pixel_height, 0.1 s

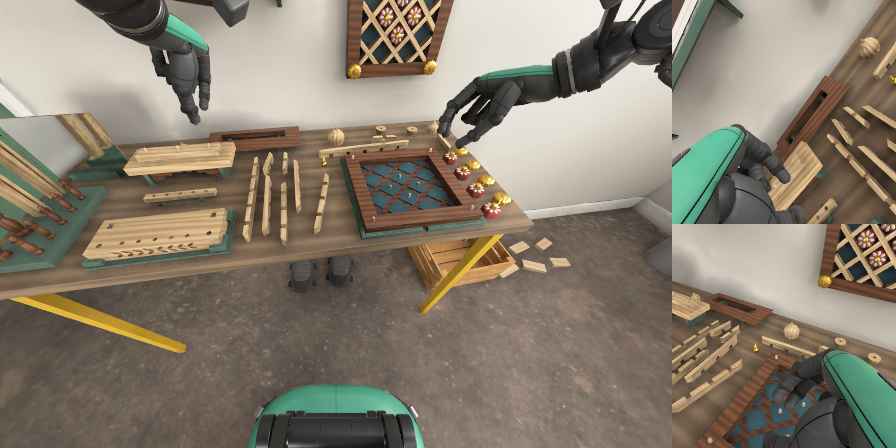R 210 211 373, -54 82 -20, -34 0 94, 28, tips 15 25 124, 24 68 126, 6 68 125, -10 41 66, -22 39 60. L -220 164 368, -27 96 6, -1 6 -100, 13, tips 15 -27 124, 15 -66 125, 6 -44 74, -10 -41 66, -21 -39 60. Base. Head 0 38. Camera 421, 0 78 62, 100 0 0

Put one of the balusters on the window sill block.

R453133211500500500501t500499500i500499500m500500500r500500500l500500500 L197107257500500500501t500500500i500500500m500500499r501500500l500500500 B500503500 E501500
